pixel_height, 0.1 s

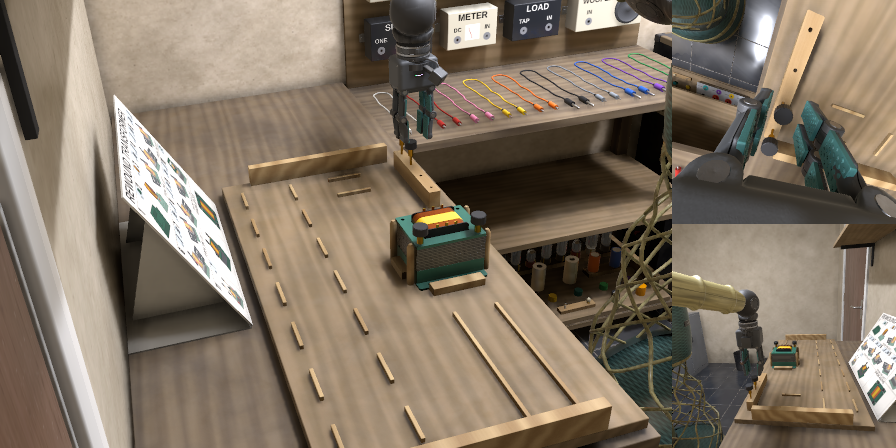R 122 591 1367, 0 100 -1, -95 0 -33, 36. Camera 728, -3 51 86, 100 5 0

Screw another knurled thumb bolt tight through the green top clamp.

R410126137501495500500
